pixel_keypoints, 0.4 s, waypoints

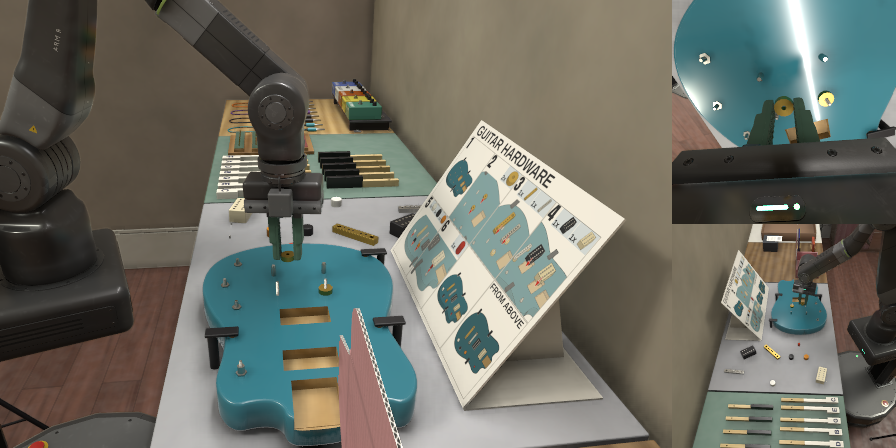R -75 41 811, 1 90 44, 100 2 -6, 20. Camera 1303, 2 -90 -43

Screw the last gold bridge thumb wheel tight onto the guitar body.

R439455471434565471448566473
